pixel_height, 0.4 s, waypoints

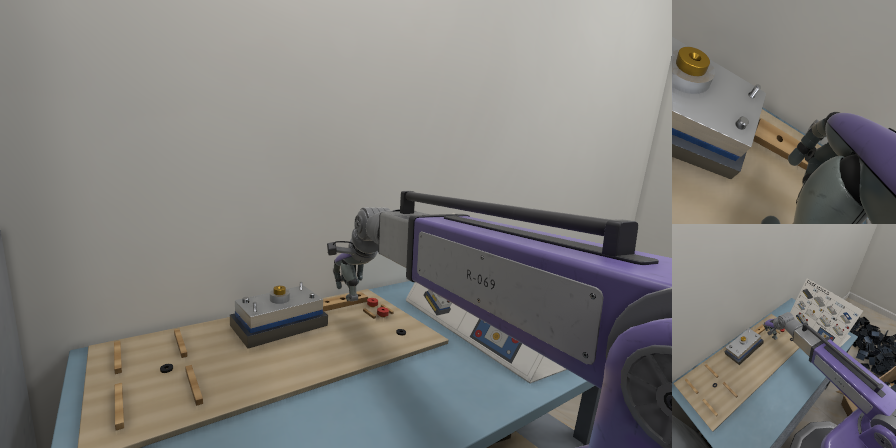R 34 368 841, -1 100 0, -33 0 94, 30, tips 16 13 110, 15 81 109, 6 36 87, -8 31 78, -18 32 71. Base. Camera 473, 1 23 97, 100 -4 0

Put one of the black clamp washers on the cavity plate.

R391304083500502499488t501508496i501492495m501500500r500500500l500500501 B500500500
